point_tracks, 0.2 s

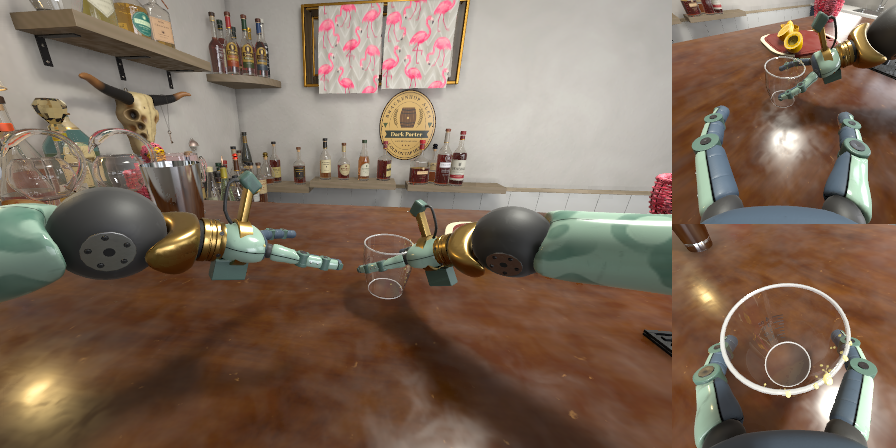R 74 53 394, -54 21 82, 79 -21 58, 78, tips 0 -45 97, 0 44 97. L -31 27 303, 77 12 63, 58 28 -76, 83, tips 0 50 96, 0 -49 97. Camera 237, 0 -94 -35
0: (459.4, 247.7, 0.296)
1: (360.6, 268.8, 0.365)
2: (405.9, 249.7, 0.422)
3: (0.000, -0.045, 0.097)
4: (0.000, 0.044, 0.097)
10: (191.0, 237.8, 0.228)
11: (333.8, 264.3, 0.264)
12: (287.5, 232.4, 0.342)
13: (0.000, 0.050, 0.096)
14: (0.000, -0.049, 0.097)

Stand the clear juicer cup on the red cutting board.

0: (459.4, 247.8, 0.296)
1: (362.3, 268.0, 0.367)
2: (404.5, 250.3, 0.420)
3: (0.000, -0.041, 0.097)
4: (0.000, 0.040, 0.097)
10: (190.9, 237.7, 0.228)
11: (333.7, 264.4, 0.264)
12: (287.5, 232.4, 0.342)
14: (0.000, -0.049, 0.096)
